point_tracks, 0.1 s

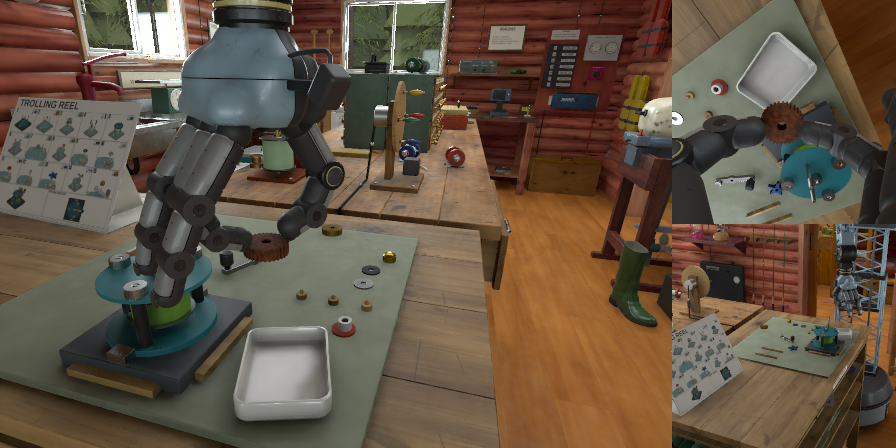R -66 14 372, -2 93 36, -78 21 -59, 29, tips 0 -28 160, 30 98 176, 0 24 161, -30 95 176. Camera 1223, 1 -93 -35
0: (256.8, 102.9, 0.329)
1: (285.8, 231.9, 0.386)
2: (239.3, 244.1, 0.357)
3: (0.000, -0.028, 0.160)
4: (0.030, 0.098, 0.176)
5: (0.000, 0.024, 0.161)
6: (-0.030, 0.095, 0.176)

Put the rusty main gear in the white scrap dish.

0: (266.6, 147.7, 0.338)
1: (285.2, 267.8, 0.394)
2: (259.0, 281.0, 0.369)
3: (0.000, -0.009, 0.148)
4: (0.030, 0.097, 0.176)
5: (0.000, -0.005, 0.143)
